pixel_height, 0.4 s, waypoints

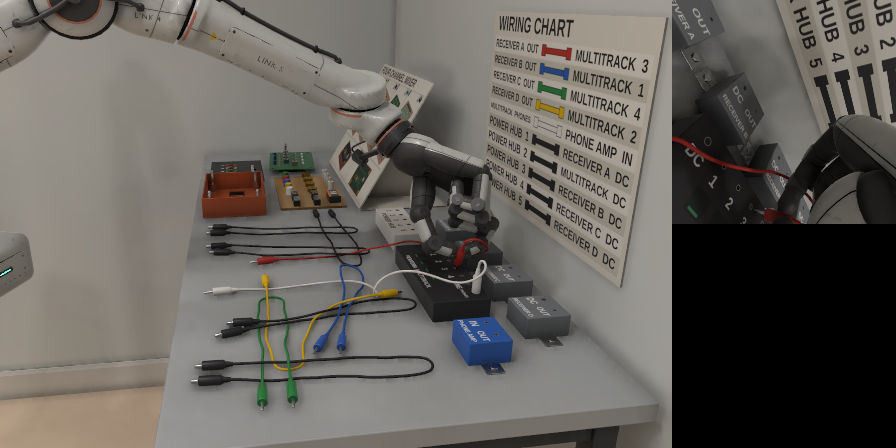R 189 363 858, 10 82 -56, 99 -2 15, 0, tips 23 53 155, 26 79 158, 9 65 88, -15 62 79, -32 59 72. Base. Camera 422, 0 34 94, 100 0 0

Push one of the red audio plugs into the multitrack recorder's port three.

R459256057495500499501t505530482i506472480m500500500r500500500l501500500 B500500500
